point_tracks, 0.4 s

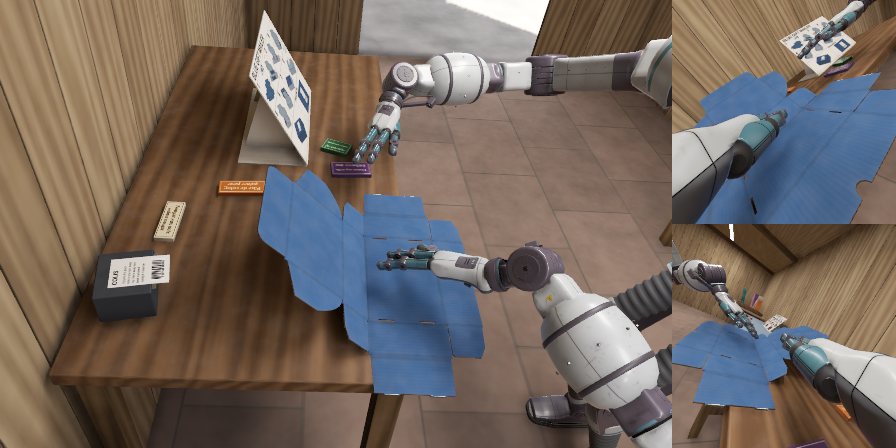R 108 -150 1408, -18 95 25, -38 17 -91, 35, tips 72 128 92, 38 177 119, 7 190 126. L 209 152 1162, -27 64 72, 86 49 -10, 32, tips 72 -128 92, 37 -177 120, 7 -184 132. Base. Camera 1673, 7 -74 -67
0: (385.9, 119.5, 1.378)
1: (379.7, 164.7, 1.434)
2: (373.1, 166.1, 1.383)
3: (0.072, 0.128, 0.092)
4: (0.038, 0.177, 0.119)
5: (0.007, 0.190, 0.126)
10: (456.1, 261.2, 1.076)
11: (442.5, 299.8, 1.160)
12: (421.1, 287.6, 1.165)
13: (0.072, -0.128, 0.092)
14: (0.037, -0.177, 0.120)
15: (0.007, -0.184, 0.132)
base: (0.000, 0.000, 0.000)

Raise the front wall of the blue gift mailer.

0: (406.6, 117.8, 1.339)
1: (400.4, 163.1, 1.402)
2: (388.7, 164.4, 1.361)
4: (0.038, 0.177, 0.120)
5: (0.006, 0.189, 0.126)
10: (458.5, 277.0, 0.987)
11: (447.4, 316.8, 1.073)
12: (422.7, 303.2, 1.081)
15: (0.006, -0.190, 0.126)
